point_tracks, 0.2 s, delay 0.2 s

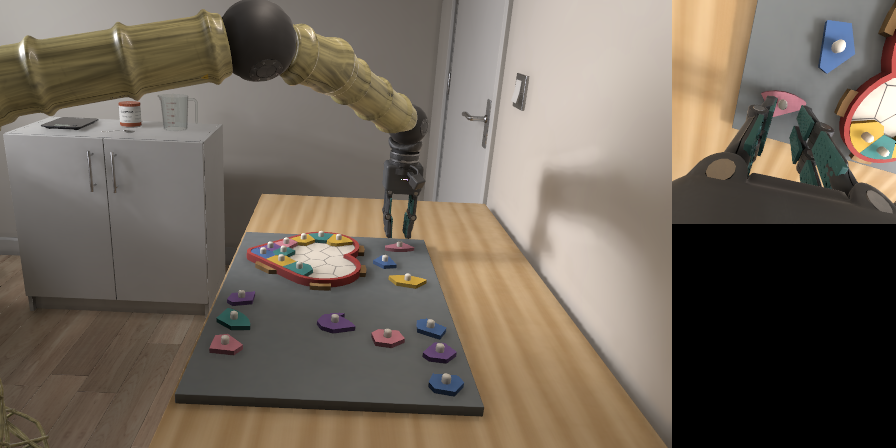R 139 7 1347, -6 94 33, -100 -4 -5, 30. Base. Camera 1310, 4 -94 -33
0: (401.8, 174.1, 1.307)
1: (407.8, 226.4, 1.348)
2: (385.9, 225.5, 1.346)
base: (0.000, 0.000, 0.000)

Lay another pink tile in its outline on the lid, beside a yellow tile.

0: (403.6, 176.2, 1.310)
1: (409.8, 228.1, 1.352)
2: (388.0, 227.6, 1.348)
